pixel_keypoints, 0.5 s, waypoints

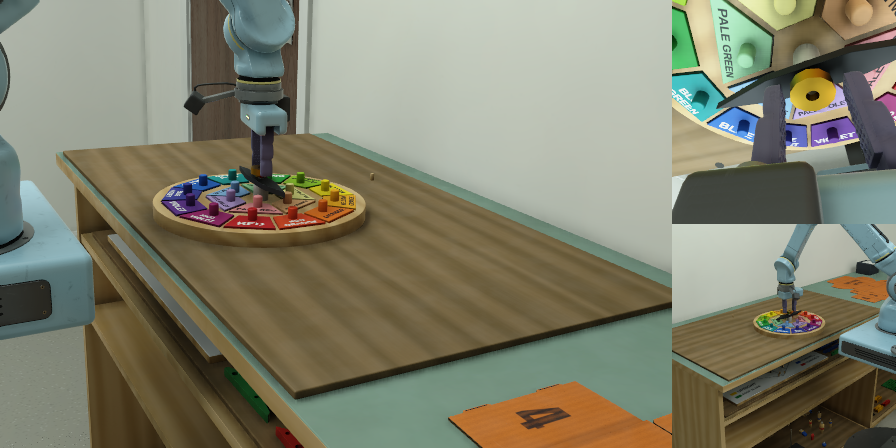R -114 -94 1187, -3 95 31, 33 31 -89, 38. Base. Camera 1126, 4 -95 -31

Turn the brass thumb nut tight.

R413285485393407465432409507 B500500500
